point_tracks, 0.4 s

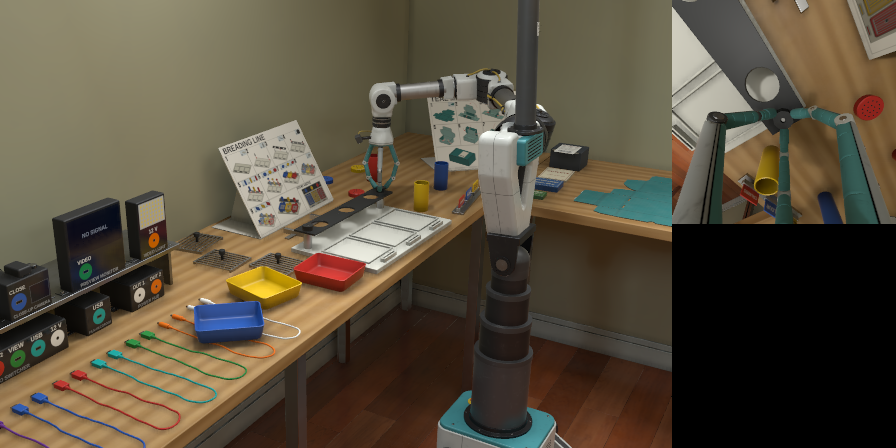R 144 -122 2729, 0 94 35, 9 -35 93, 25, tips 0 -19 198, 15 9 198, -17 10 199. Base. Camera 1794, 0 -93 -35
0: (379.9, 150.2, 2.686)
1: (378.8, 187.8, 2.708)
2: (379.4, 183.6, 2.750)
3: (0.000, -0.019, 0.198)
4: (0.015, 0.009, 0.198)
5: (-0.017, 0.010, 0.199)
base: (0.000, 0.000, 0.000)

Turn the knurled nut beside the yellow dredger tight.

0: (380.3, 150.3, 2.686)
1: (375.5, 186.4, 2.723)
2: (383.3, 185.2, 2.735)
3: (0.000, -0.001, 0.192)
4: (-0.008, -0.003, 0.188)
5: (0.007, -0.007, 0.188)
